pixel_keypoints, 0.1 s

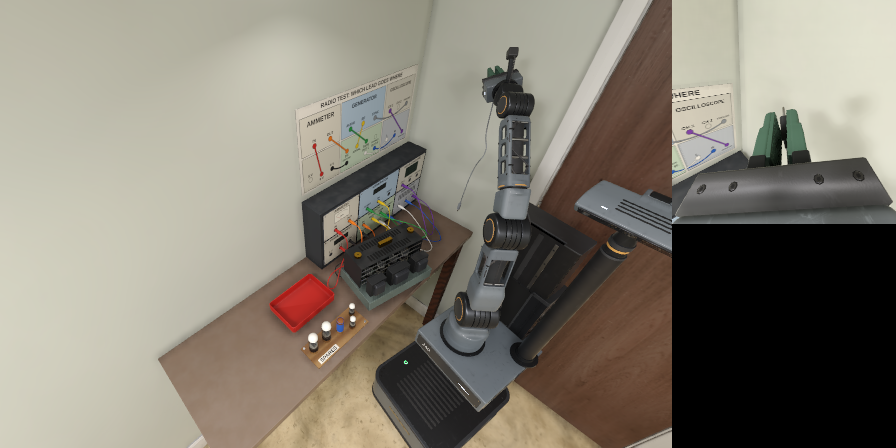R 485 -460 1004, 2 -75 66, 95 -20 -26, 10. Base. Camera 1039, 1 -73 -68

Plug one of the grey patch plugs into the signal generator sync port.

R664312520649290524657286525 B500500500
